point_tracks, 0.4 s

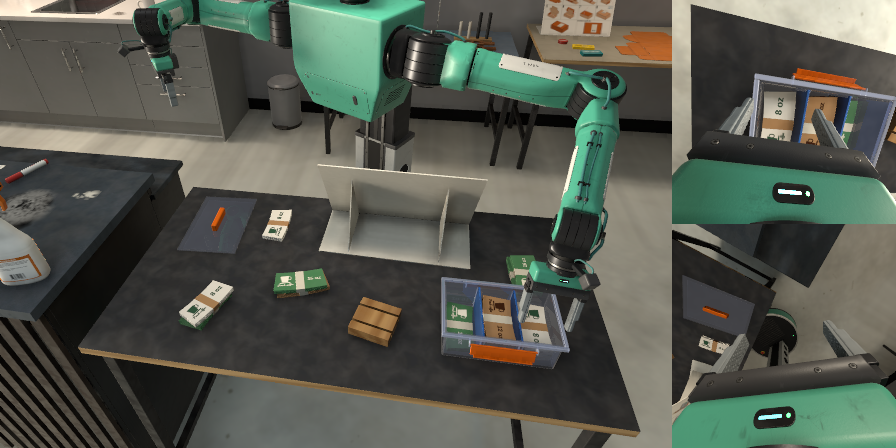R -503 -393 1384, 2 76 65, -45 -57 69, 110. L 441 203 961, -12 92 37, -98 -17 11, 86. Base. Camera 893, -2 -77 -64
0: (158.3, 53.6, 1.307)
1: (173.4, 101.7, 1.339)
2: (164.6, 85.6, 1.429)
10: (561.6, 268.7, 0.917)
11: (519.0, 314.5, 0.967)
12: (570.7, 324.1, 0.955)
base: (0.000, 0.000, 0.000)

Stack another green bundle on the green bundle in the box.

0: (158.4, 53.5, 1.307)
1: (173.4, 101.6, 1.340)
2: (164.7, 85.5, 1.429)
10: (522.7, 246.6, 0.916)
11: (487.5, 297.6, 0.961)
12: (535.4, 296.1, 0.971)
